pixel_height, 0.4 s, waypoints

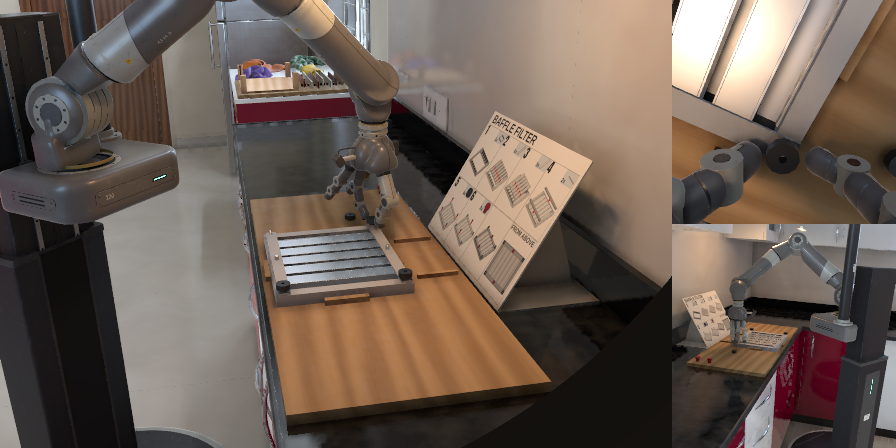R 63 514 1403, -2 100 3, -55 -4 83, 32, tips 0 -29 175, 30 125 157, 0 26 178, -30 125 157. Base. Camera 586, -1 36 93, 100 3 0

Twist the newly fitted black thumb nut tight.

R371213071500427500495t500504500i500500500m500496500r500500500 B500500500
